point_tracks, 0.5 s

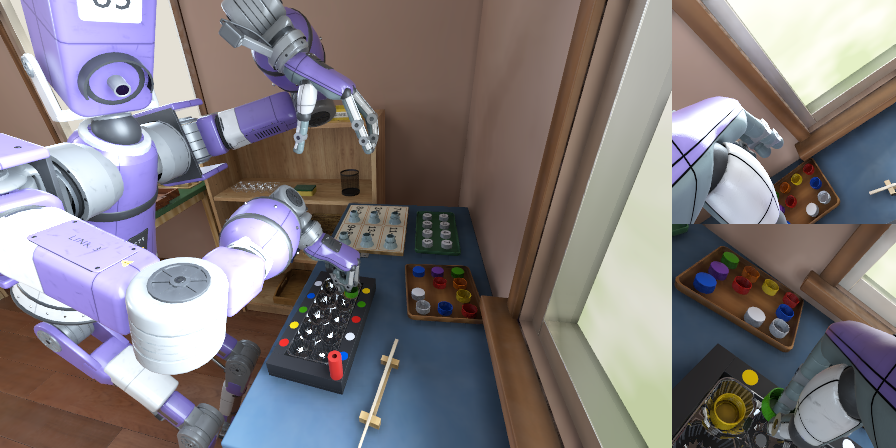R 19 138 651, 9 88 47, 96 4 -27, 0, tips 15 41 124, 16 53 126, 6 44 67, -10 41 59. L -5 -126 481, 8 88 46, -96 -5 26, 96, tips 15 12 123, 21 -106 124, 4 -106 125, -13 -107 122. Base. Camera 492, -8 -88 -46
0: (338.8, 239.1, 0.595)
1: (339.2, 285.8, 0.654)
2: (348.2, 286.7, 0.648)
3: (0.015, 0.041, 0.124)
4: (0.016, 0.053, 0.126)
5: (0.006, 0.044, 0.067)
6: (-0.010, 0.041, 0.059)
10: (324.7, 60.4, 0.426)
11: (298.2, 145.6, 0.497)
12: (367.5, 144.3, 0.466)
13: (0.015, 0.012, 0.123)
14: (0.021, -0.106, 0.124)
15: (0.004, -0.106, 0.125)
16: (-0.013, -0.107, 0.122)
base: (0.000, 0.000, 0.000)

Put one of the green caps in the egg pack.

0: (332.9, 241.2, 0.593)
1: (333.5, 287.9, 0.651)
2: (342.2, 289.2, 0.645)
3: (0.015, 0.047, 0.122)
4: (0.017, 0.047, 0.123)
10: (324.7, 60.4, 0.426)
11: (298.2, 145.6, 0.497)
12: (367.6, 144.3, 0.466)
